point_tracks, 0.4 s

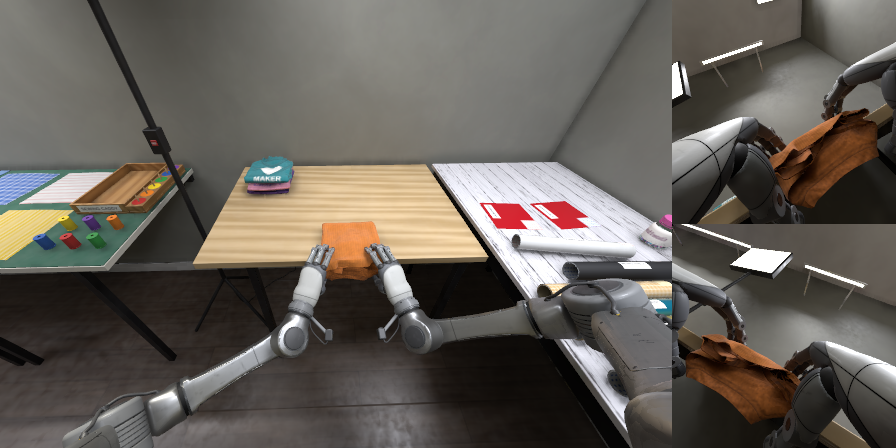R 110 124 737, -32 -22 92, -15 -95 -28, 84, tips 10 1 134, 25 101 135, 6 102 135, -11 99 131. L -26 125 733, 27 -24 93, -12 95 28, 83, tips 11 -1 134, 25 -101 136, 6 -101 135, -12 -100 131. Base. Camera 559, 0 -76 -65
0: (392.1, 281.2, 0.627)
1: (373.0, 278.8, 0.752)
2: (369.1, 247.9, 0.723)
3: (0.010, 0.001, 0.134)
4: (0.025, 0.101, 0.135)
5: (0.006, 0.102, 0.135)
6: (-0.011, 0.099, 0.131)
10: (312.1, 283.1, 0.621)
11: (324.5, 279.6, 0.747)
12: (328.4, 248.7, 0.718)
13: (0.011, -0.001, 0.134)
14: (0.025, -0.101, 0.136)
15: (0.006, -0.101, 0.135)
16: (-0.012, -0.100, 0.131)
base: (0.000, 0.000, 0.000)

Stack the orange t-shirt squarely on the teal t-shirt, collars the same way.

0: (392.0, 279.0, 0.625)
1: (372.6, 275.2, 0.749)
2: (369.2, 247.7, 0.722)
3: (0.011, 0.005, 0.134)
4: (0.025, 0.094, 0.136)
5: (0.006, 0.093, 0.135)
6: (-0.011, 0.094, 0.131)
10: (312.4, 281.0, 0.619)
11: (324.9, 276.3, 0.744)
12: (328.4, 248.4, 0.718)
13: (0.012, -0.004, 0.134)
14: (0.025, -0.095, 0.136)
15: (0.006, -0.093, 0.135)
16: (-0.012, -0.095, 0.131)
